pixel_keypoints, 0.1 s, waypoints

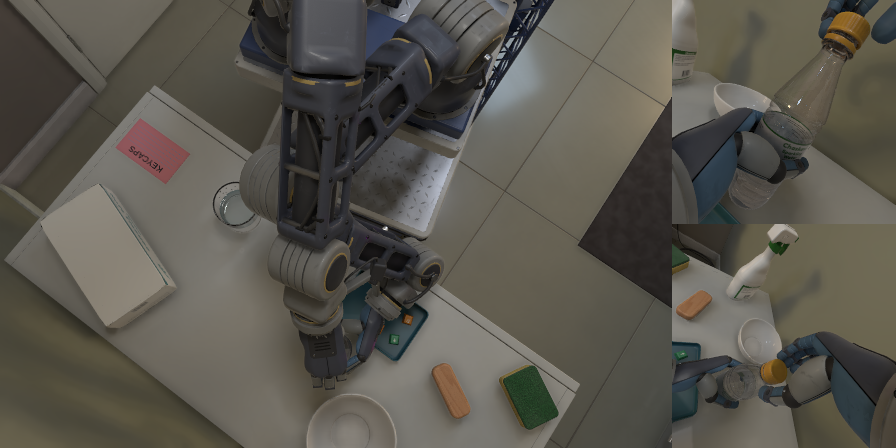R -5 182 788, -1 20 98, 13 97 -20, 40, tips 13 13 104, 18 66 105, 3 66 106, -11 65 103. L -25 213 920, -96 24 13, -21 -95 21, 36, tips 15 -17 104, 17 -67 105, 4 -64 106, -10 -69 102. Camera 1025, 1 -20 -98

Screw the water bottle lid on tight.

R495691500491659500501716501t500499500i500500500m500500500r500500500 L554663502482667501487705504t501471491i500508500m500515496r500503500
